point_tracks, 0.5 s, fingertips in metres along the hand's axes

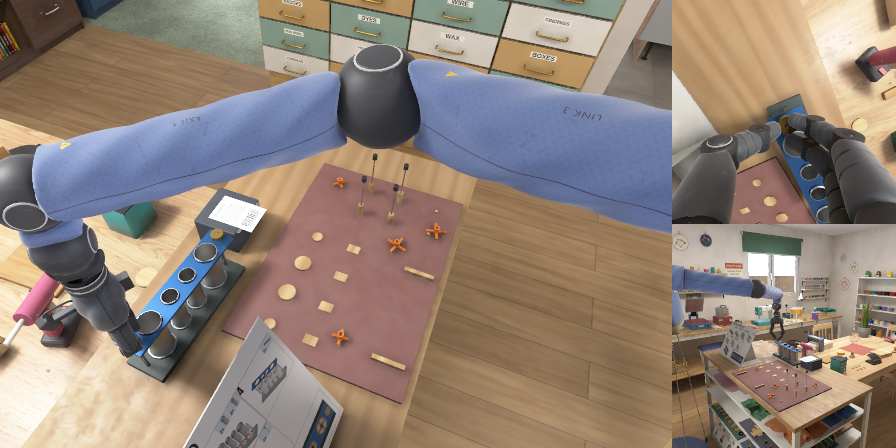R -366 194 806, -4 63 78, -62 -63 48, 6, tips 0 -15 177, 15 14 178, -15 13 177. Base. Camera 909, 2 -63 -77
0: (101.7, 299.7, 0.713)
1: (129.2, 339.5, 0.800)
2: (123.1, 328.2, 0.812)
3 thumb: (0.000, -0.015, 0.177)
4 index: (0.015, 0.014, 0.178)
5 middle: (-0.015, 0.013, 0.177)
base: (0.000, 0.000, 0.000)

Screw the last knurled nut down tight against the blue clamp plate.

0: (100.8, 298.9, 0.712)
1: (130.0, 341.2, 0.797)
2: (121.2, 325.4, 0.815)
4 index: (0.015, 0.035, 0.184)
5 middle: (-0.015, 0.014, 0.177)
